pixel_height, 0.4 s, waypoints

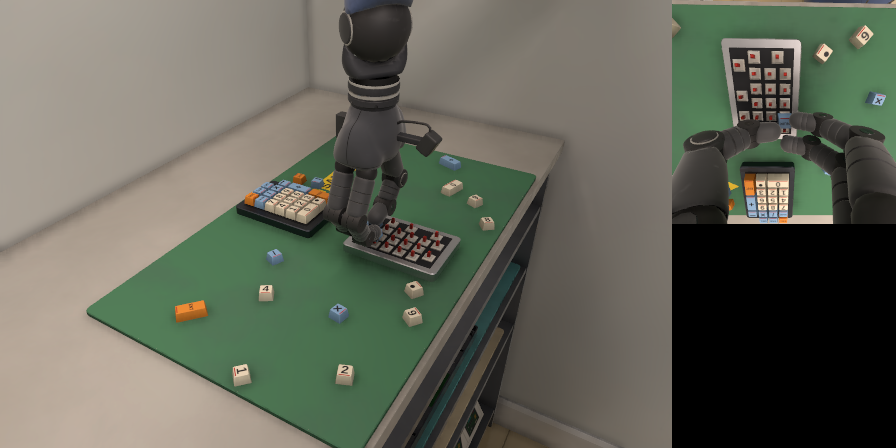R 41 414 617, 0 100 -1, -57 -1 -82, 4, tips 0 -15 159, 15 15 161, -15 7 158. Base. Camera 458, -1 55 83, 100 1 0

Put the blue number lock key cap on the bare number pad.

R368231038500500500496t500502499i500496498m500501500 B500500500
